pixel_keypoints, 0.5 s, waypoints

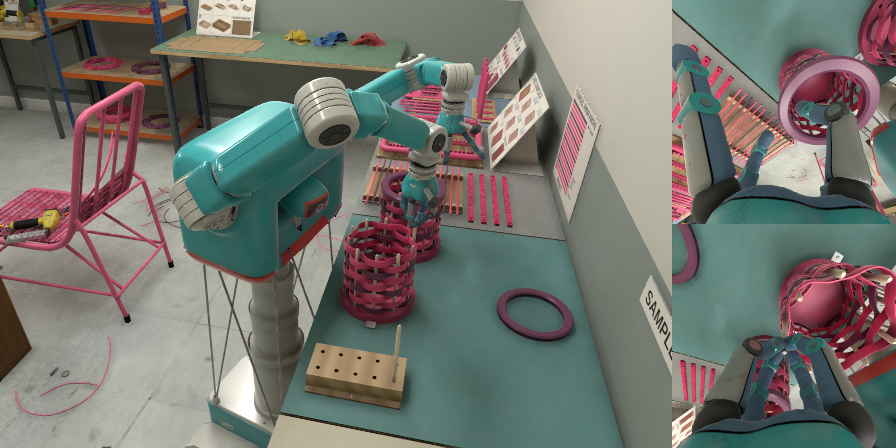R 188 -7 1206, 0 82 57, -83 -32 45, 1, tips 0 -7 123, 8 0 122, 0 8 123, -7 0 123. L 299 -185 1396, -1 84 54, -21 52 -83, 39, tips 0 26 123, 95 0 110, 0 -26 123, -95 0 109. Base. Camera 880, 2 -84 -54

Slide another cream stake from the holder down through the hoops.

R583435506581502507576499504t500522485i472500477m500469475r530500475 L614334500608405498609390502t500501500i502500498m500500500r498500498
